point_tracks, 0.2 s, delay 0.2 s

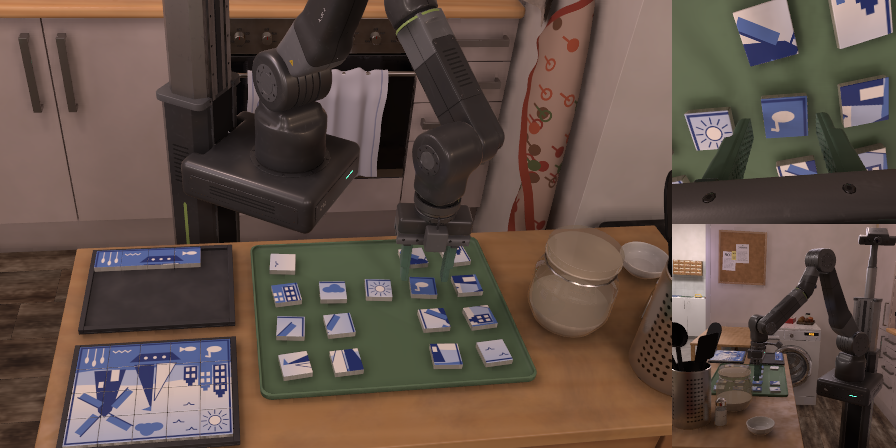R 142 77 1210, -6 80 60, 100 4 6, 54. Base. Camera 825, 6 -80 -60
0: (434.2, 210.9, 1.137)
1: (400.8, 270.5, 1.208)
2: (446.4, 271.9, 1.212)
base: (0.000, 0.000, 0.000)

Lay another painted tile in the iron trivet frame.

0: (433.1, 221.0, 1.148)
1: (412.3, 280.0, 1.219)
2: (433.1, 280.8, 1.221)
